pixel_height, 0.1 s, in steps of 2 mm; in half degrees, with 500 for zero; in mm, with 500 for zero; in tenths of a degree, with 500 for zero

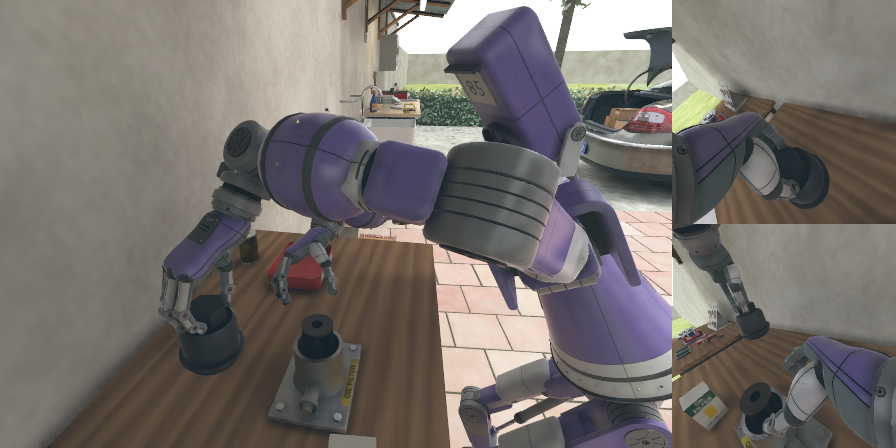R -58 401 557, 20 65 -73, -97 0 -26, 75, tips 15 2 125, 21 92 126, 4 92 125, -12 93 122. L -182 303 386, 0 100 0, 65 0 76, 42, tips 15 -18 124, 21 -75 125, 4 -75 125, -13 -70 122. Base. Camera 1428, -1 42 91, 100 1 0

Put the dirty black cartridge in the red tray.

R313308506499501500501t500500500i500500500m500500500r500500500 L205307563500500500485t502478495i499513497m501506499 B500500500
